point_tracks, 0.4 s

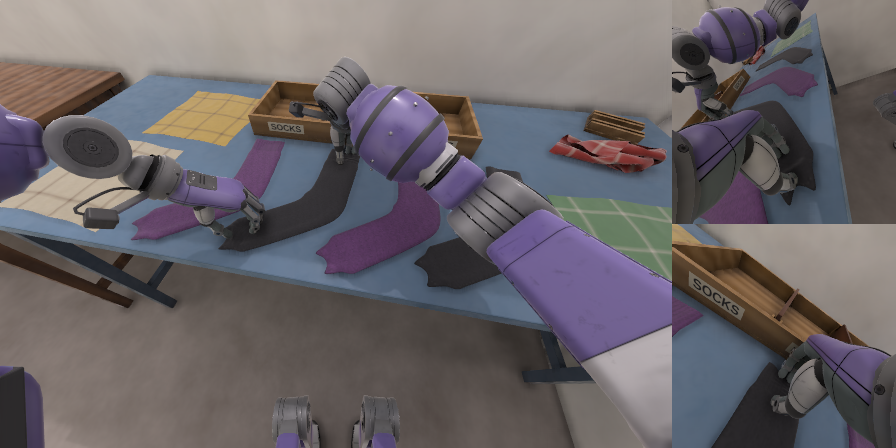R 16 -176 570, 0 59 81, 20 -79 58, 29, tips 15 27 124, 21 70 125, 4 71 125, -12 70 122. L -187 11 434, 0 59 81, -95 26 -19, 32, tips 16 -25 124, 21 -70 125, 4 -72 125, -12 -70 122. Base. Head 0 54. Camera 373, 0 -59 -81
0: (342.8, 106.2, 0.473)
1: (339.5, 159.9, 0.555)
2: (343.1, 148.1, 0.584)
3: (0.015, 0.027, 0.124)
4: (0.021, 0.070, 0.125)
5: (0.004, 0.071, 0.125)
6: (-0.012, 0.070, 0.122)
10: (210.5, 183.4, 0.337)
11: (224.4, 232.2, 0.430)
12: (252.0, 225.2, 0.439)
13: (0.016, -0.025, 0.124)
14: (0.021, -0.070, 0.125)
15: (0.004, -0.072, 0.125)
16: (-0.012, -0.070, 0.122)
base: (0.000, 0.000, 0.000)
head: (-0.001, 0.943)

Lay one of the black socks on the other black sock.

0: (342.7, 108.1, 0.475)
1: (339.9, 159.5, 0.562)
2: (342.5, 151.3, 0.582)
3: (0.016, 0.035, 0.122)
4: (0.021, 0.065, 0.124)
5: (0.005, 0.065, 0.123)
6: (-0.012, 0.063, 0.122)
10: (211.8, 185.0, 0.340)
11: (231.4, 231.5, 0.435)
12: (246.8, 227.6, 0.440)
13: (0.016, -0.037, 0.122)
14: (0.021, -0.060, 0.124)
15: (0.004, -0.065, 0.124)
16: (-0.012, -0.063, 0.122)
head: (-0.002, 0.942)
